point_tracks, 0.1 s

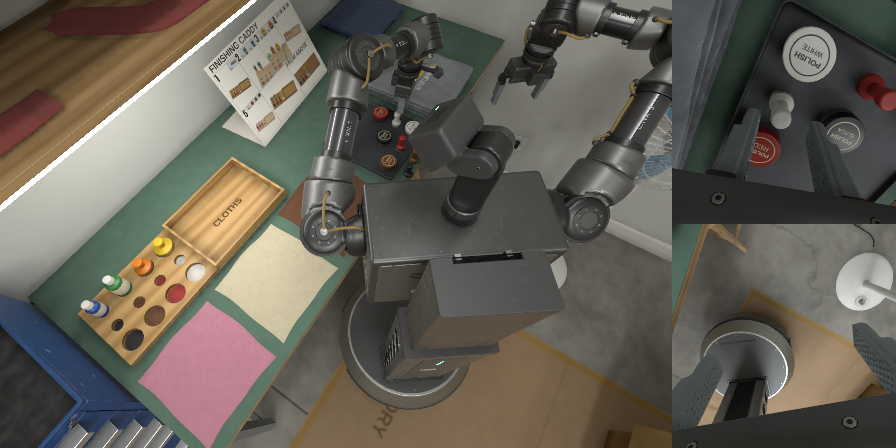R 515 -367 1021, 4 46 89, 99 -15 3, 110. L 216 -386 1147, 3 45 89, -35 84 -41, 40. Base. Camera 958, -4 -45 -89
0: (533.1, 59.3, 0.914)
1: (492.1, 98.6, 1.019)
2: (536.0, 92.3, 1.023)
10: (407.4, 72.9, 1.040)
11: (399.3, 110.2, 1.135)
12: (404.4, 97.3, 1.160)
base: (0.000, 0.000, 0.000)

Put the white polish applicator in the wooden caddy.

0: (532.7, 59.4, 0.914)
1: (491.7, 98.7, 1.019)
2: (535.6, 92.4, 1.023)
10: (404.1, 76.8, 1.057)
11: (396.4, 113.3, 1.152)
12: (401.5, 100.5, 1.176)
